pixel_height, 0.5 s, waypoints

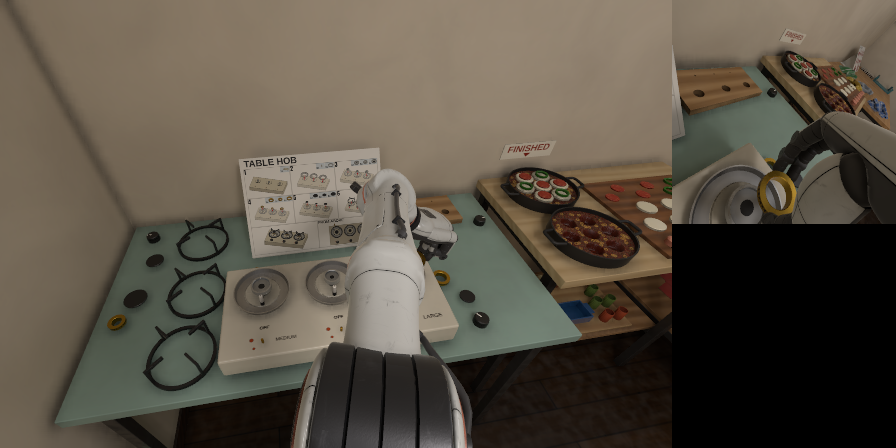R 195 609 555, 1 100 2, 86 -2 52, 52, tips 21 27 176, 34 100 178, 9 101 177, -14 60 79, -31 59 72. Base. Camera 762, 0 67 74, 100 0 0

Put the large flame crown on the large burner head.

R405258153498507501485t501512498i499494499m500494498r500500499l501499501 B500500500
